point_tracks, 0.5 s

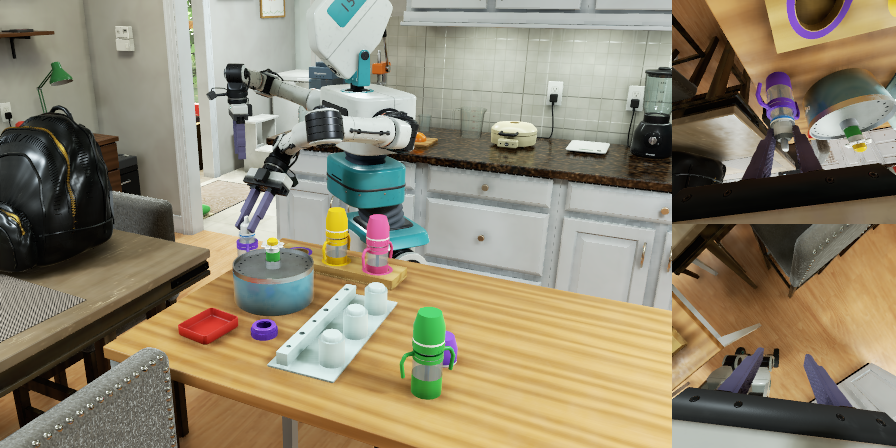R -318 -237 2125, 0 94 34, -28 -32 90, 74. L -242 5 1716, -39 86 -33, 84 18 -51, 31. Base. Camera 715, 0 -94 -33
0: (237.3, 115.7, 2.084)
1: (241.3, 155.0, 2.082)
2: (237.2, 148.6, 2.168)
10: (263.8, 187.3, 1.755)
11: (252.2, 226.8, 1.703)
12: (237.6, 223.3, 1.729)
base: (0.000, 0.000, 0.000)

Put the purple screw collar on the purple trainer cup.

0: (237.2, 115.7, 2.084)
1: (241.3, 155.0, 2.082)
2: (237.2, 148.6, 2.168)
10: (263.7, 185.9, 1.754)
11: (254.5, 225.9, 1.697)
12: (235.3, 221.4, 1.732)
